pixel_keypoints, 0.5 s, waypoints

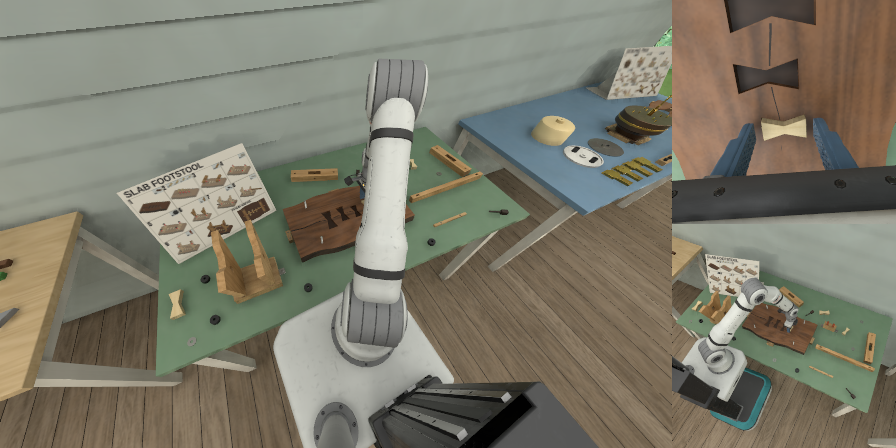R 127 -95 948, 0 58 81, -40 -74 54, 58. Base. Camera 777, 0 -58 -81

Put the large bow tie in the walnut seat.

R501430371507482369495450399
